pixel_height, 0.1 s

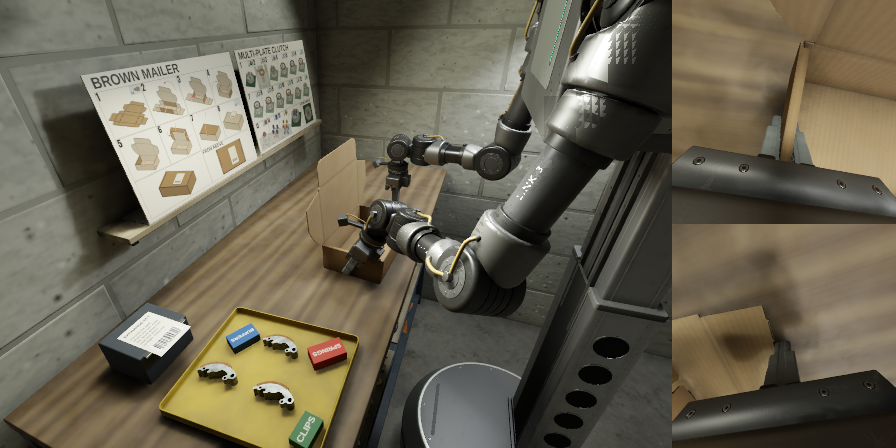R 198 591 1105, 0 100 0, 44 0 90, 0. L 19 583 729, -44 88 19, 46 4 89, 11. Base. Camera 604, -1 52 85, 100 3 0

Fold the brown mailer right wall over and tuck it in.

R393203015500500500501 L346273004500500504499 B500500500
